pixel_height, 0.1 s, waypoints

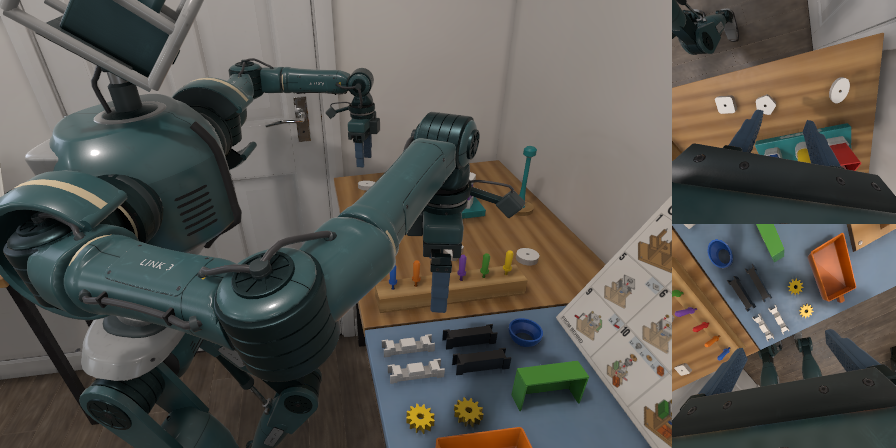R 118 410 495, 0 100 0, -16 0 -99, 110. L 43 496 1127, 0 100 -1, 36 1 93, 57. Base. Camera 660, -4 53 85, 100 7 0

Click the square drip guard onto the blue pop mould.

R436274251 L363157164501501501500 B499486517
